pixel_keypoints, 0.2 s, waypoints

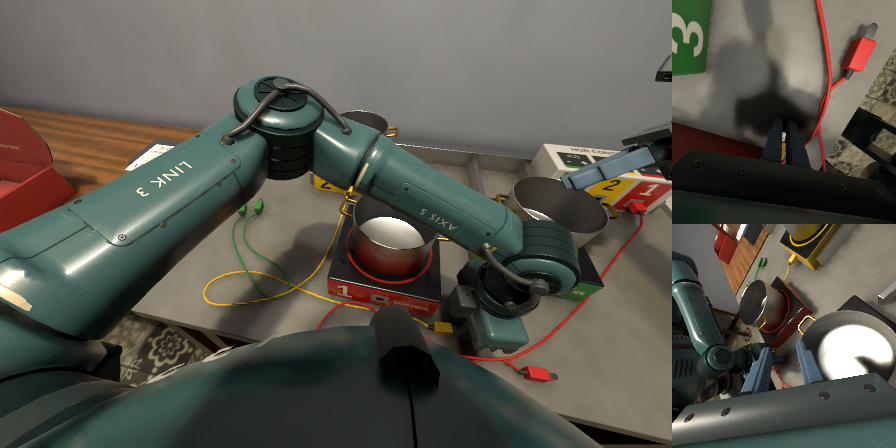R 342 -63 356, -76 39 52, 50 -17 85, 34. L 208 174 416, 0 67 74, -11 74 -67, 7. Base. Head 11 49. Camera 443, 0 -66 -75

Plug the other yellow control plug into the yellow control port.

R862358496745433500733432500 L666597423628661445626642436 B500500500
